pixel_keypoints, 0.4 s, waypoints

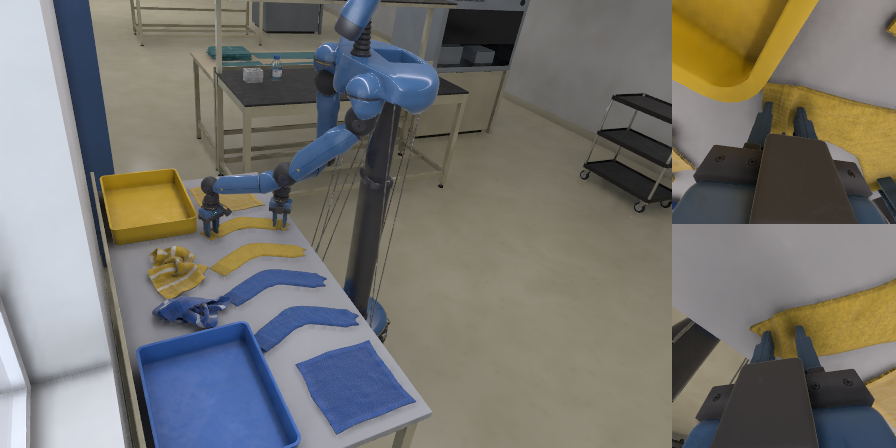R -253 -1 2205, -11 84 54, -99 -13 -1, 32. L -529 33 2095, -11 84 54, 62 -36 69, 32. Base. Camera 2045, 11 -84 -54

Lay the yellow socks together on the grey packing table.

R444464501448499501439498501 L375475500379508498372514503 B500500500
